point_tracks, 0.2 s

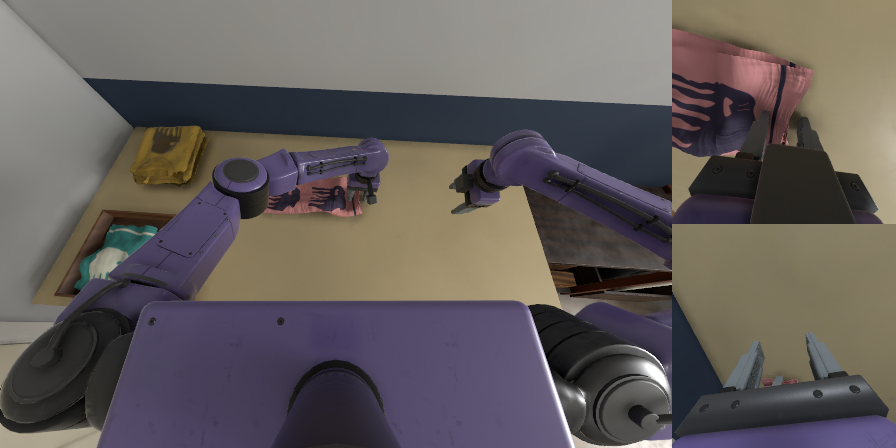R 322 -68 594, 1 22 97, -3 97 -22, 60. L 75 -94 777, -9 40 91, 100 7 7, 42. Base. Head 0 66. Camera 1485, 0 -41 -91
0: (485.9, 178.6, 0.477)
1: (455.1, 183.3, 0.603)
2: (457.8, 211.9, 0.585)
10: (363.7, 175.1, 0.668)
11: (365.3, 196.5, 0.779)
12: (347.7, 195.1, 0.775)
base: (0.000, 0.000, 0.000)
head: (-0.002, 1.149)

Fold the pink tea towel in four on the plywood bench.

0: (485.8, 178.3, 0.477)
1: (455.0, 183.1, 0.603)
2: (457.8, 211.7, 0.585)
10: (361.4, 176.7, 0.669)
11: (365.3, 197.9, 0.779)
12: (347.5, 197.0, 0.778)
